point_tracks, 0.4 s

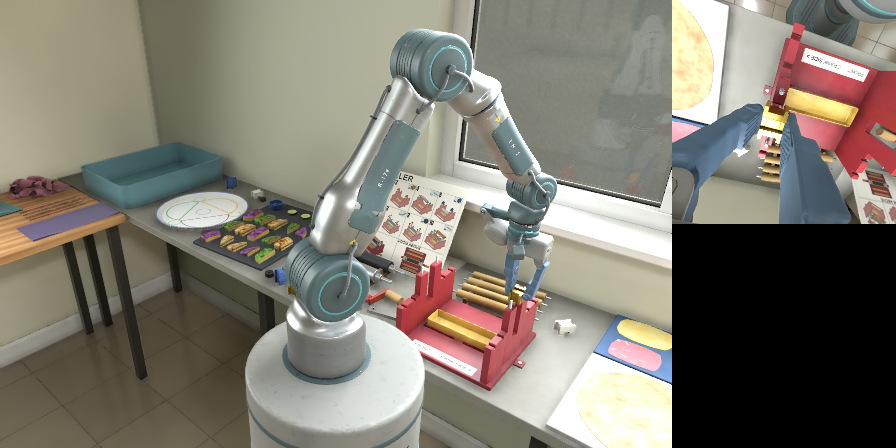R 400 149 1190, -1 90 43, -76 -29 59, 27. Base. Camera 838, 0 -90 -43
0: (520.3, 241.7, 1.138)
1: (521.9, 292.5, 1.176)
2: (502.1, 285.0, 1.204)
base: (0.000, 0.000, 0.000)

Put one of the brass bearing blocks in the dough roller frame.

0: (519.5, 245.6, 1.143)
1: (519.0, 295.3, 1.184)
2: (503.4, 289.3, 1.206)
